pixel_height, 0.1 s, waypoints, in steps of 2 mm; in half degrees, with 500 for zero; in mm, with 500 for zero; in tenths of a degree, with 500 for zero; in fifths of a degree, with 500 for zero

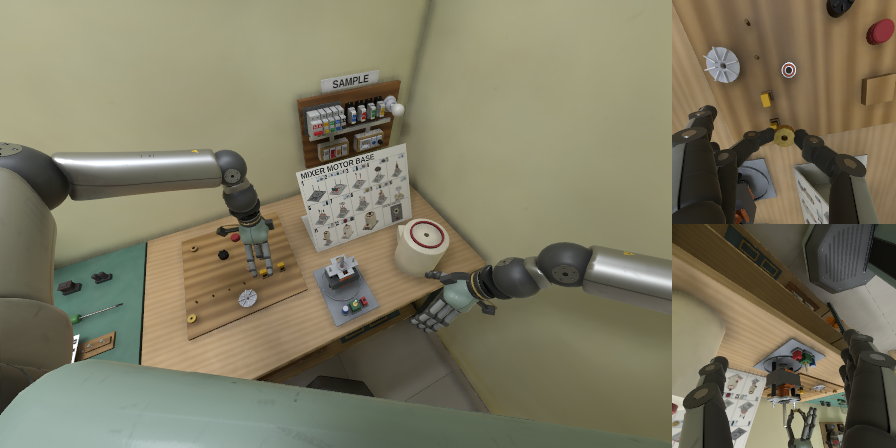R 244 623 243, -44 88 17, -36 -1 -93, 126, tips 0 -75 145, 23 74 147, 0 74 147, -23 74 146. L -228 626 402, -1 100 0, -15 -1 99, 18, tips 0 19 144, 23 -81 144, 0 -16 146, -23 -84 143. Base. Head 7 51. Camera 1570, 0 78 63, 100 0 0

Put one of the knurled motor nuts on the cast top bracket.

R425297473500500500500t500500500i500500500m500501500r500499500 L292253482500500499486t500490496i500500500m500517493r500496497 B500500500 E499500
